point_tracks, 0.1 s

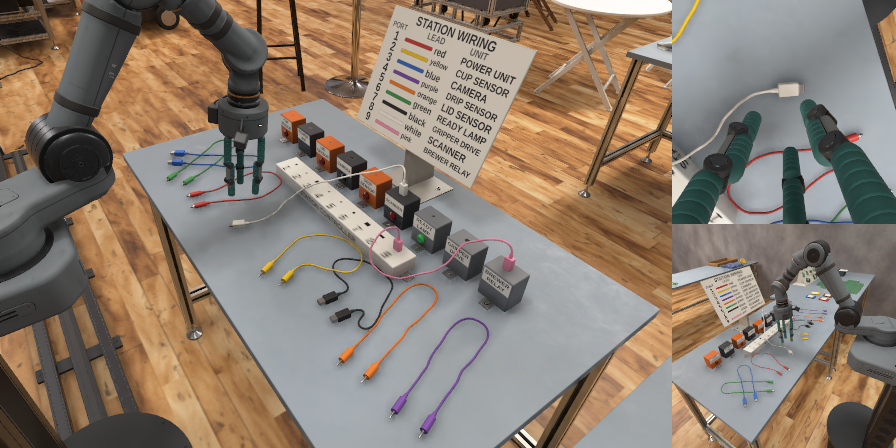R -211 -87 1060, -13 79 60, -66 38 -65, 45. Base. Camera 694, 0 -78 -62
0: (242.1, 136.3, 0.989)
1: (252.6, 179.6, 1.082)
2: (229.9, 189.1, 1.039)
base: (0.000, 0.000, 0.000)

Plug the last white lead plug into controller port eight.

0: (242.7, 139.3, 0.991)
1: (253.0, 182.2, 1.084)
2: (230.5, 191.9, 1.042)
